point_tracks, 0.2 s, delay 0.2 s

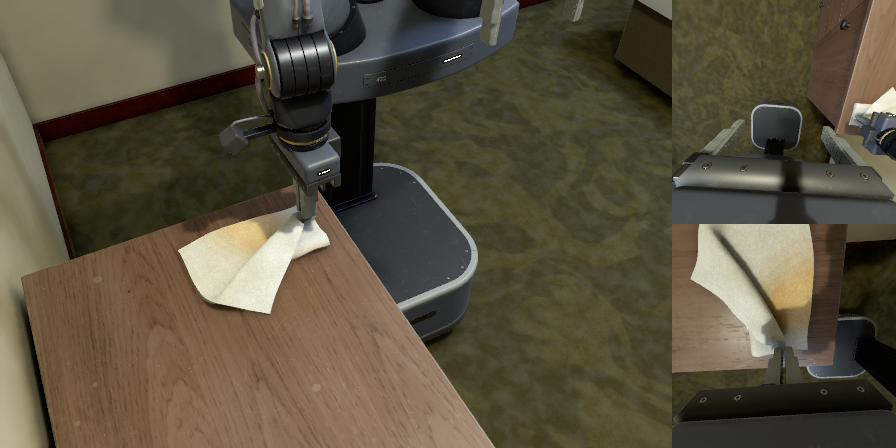R -40 -25 893, 1 69 73, -47 -64 61, 3. L 229 -238 767, 1 69 73, -90 33 -30, 110. Camera 1470, -1 -69 -73
0: (301.8, 135.6, 0.805)
1: (309.4, 210.3, 0.885)
2: (301.8, 199.5, 0.900)
10: (555.1, -86.1, 0.680)
11: (484.8, 33.0, 0.748)
12: (574.8, 6.8, 0.787)

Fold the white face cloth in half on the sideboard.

0: (301.1, 140.0, 0.815)
1: (312.4, 218.6, 0.888)
2: (297.6, 198.0, 0.916)
10: (554.9, -86.4, 0.680)
11: (484.6, 32.7, 0.748)
12: (574.7, 6.6, 0.787)
